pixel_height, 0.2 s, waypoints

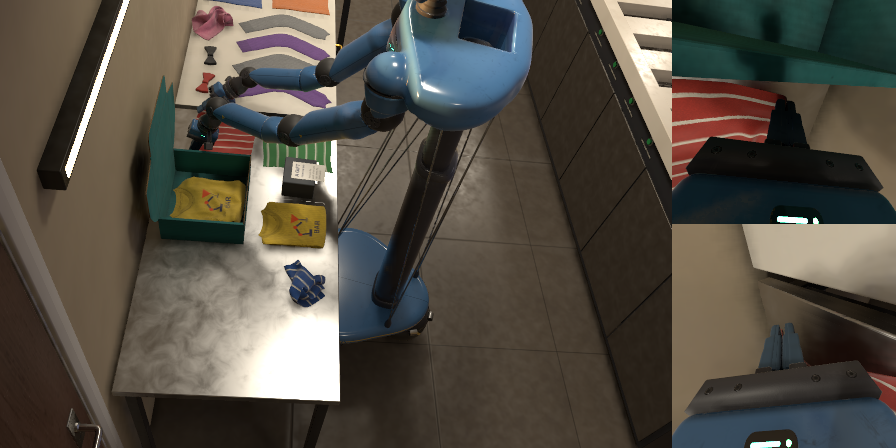R -287 1618 1737, -76 61 -22, 61 79 8, 6. L -290 1615 1529, -40 92 0, -92 -40 -1, 2. Base. Camera 1653, 10 79 61, 99 -13 0

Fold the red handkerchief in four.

R201109034500500500497 L192149038500500500498 B500500500
